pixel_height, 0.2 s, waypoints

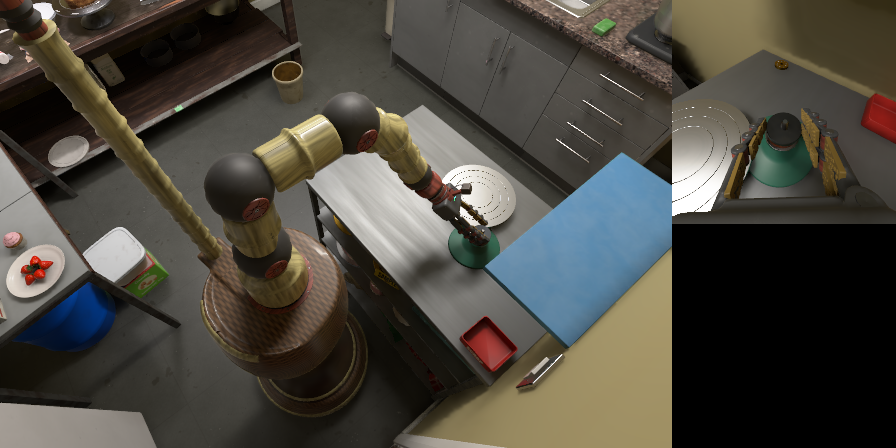R 379 1035 525, 73 60 -32, -31 -13 -94, 57. Base. Camera 1146, -5 88 47, 100 6 0

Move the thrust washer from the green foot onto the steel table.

R480229113499500500492 B500500500
